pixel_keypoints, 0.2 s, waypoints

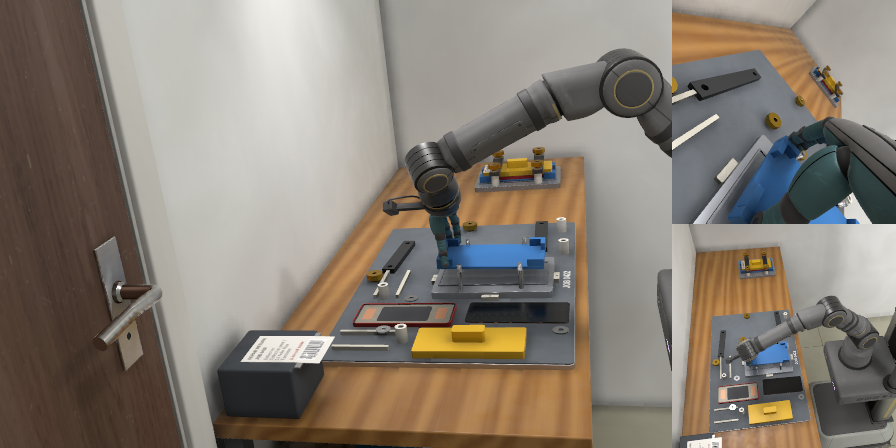R 198 46 1401, 20 92 34, 27 -38 89, 81, tips 12 -12 103, 18 91 104, 4 89 105. Base. Camera 1338, -14 -94 -31

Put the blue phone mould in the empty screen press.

R600442501607554503615521499t501534503i499476505m500489501 B500500500
